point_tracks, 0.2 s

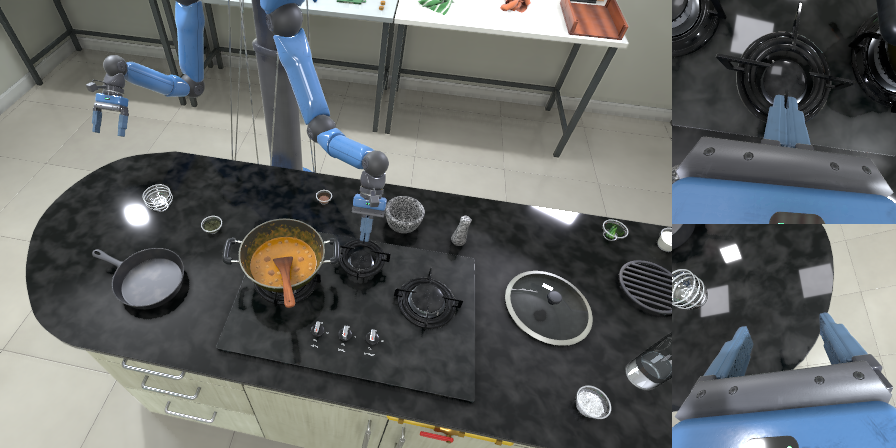R -797 -326 1521, -16 98 9, -98 -17 12, 85. L 88 38 1315, -12 95 28, -98 -16 11, 3. Base. Camera 1959, 1 -64 -77
0: (111.5, 95.6, 1.509)
1: (121.7, 132.3, 1.514)
2: (94.2, 128.1, 1.527)
10: (369.5, 197.1, 1.281)
11: (360.1, 234.7, 1.316)
12: (367.7, 236.0, 1.314)
base: (0.000, 0.000, 0.000)

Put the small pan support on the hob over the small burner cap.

0: (111.5, 95.5, 1.510)
1: (121.6, 132.2, 1.515)
2: (94.2, 128.0, 1.527)
10: (369.0, 200.3, 1.293)
11: (360.1, 237.6, 1.327)
12: (366.6, 238.7, 1.325)
